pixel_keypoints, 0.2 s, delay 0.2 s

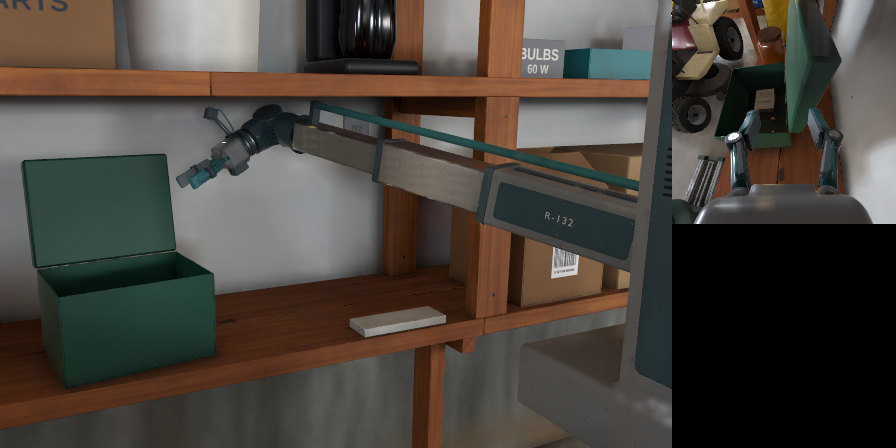R -307 -90 1339, -71 57 -40, -54 -8 84, 62. Base. Camera 485, 1 -98 -20

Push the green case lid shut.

R393380527353414523340415522 B500500500
